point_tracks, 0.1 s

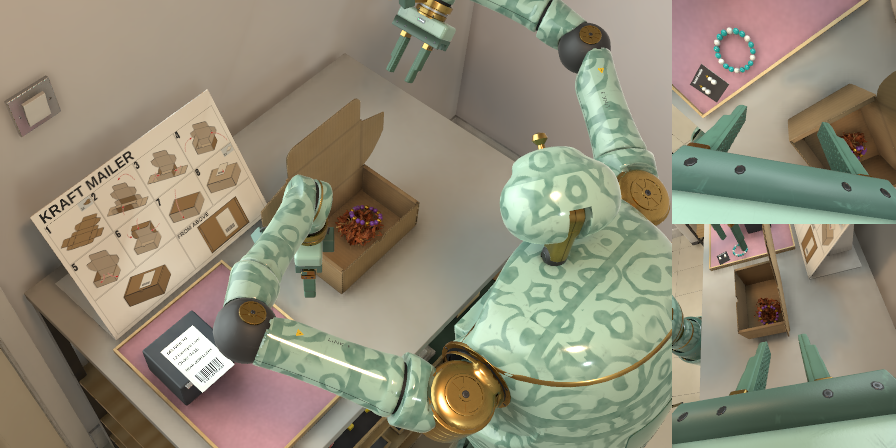R 130 -303 1693, -43 84 33, -75 -54 39, 36. L -48 83 1583, 0 58 81, -1 -81 58, 90. Base. Camera 1463, 0 -59 -81
0: (428.8, 14.5, 1.653)
1: (411.7, 76.9, 1.682)
2: (389.7, 63.7, 1.704)
10: (307.5, 230.7, 1.486)
11: (309.4, 243.3, 1.615)
12: (309.0, 293.4, 1.551)
base: (0.000, 0.000, 0.000)

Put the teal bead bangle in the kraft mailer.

0: (428.9, 14.5, 1.653)
1: (411.8, 76.9, 1.682)
2: (389.7, 63.7, 1.704)
10: (292.2, 252.8, 1.459)
11: (293.8, 264.5, 1.588)
12: (296.2, 316.1, 1.523)
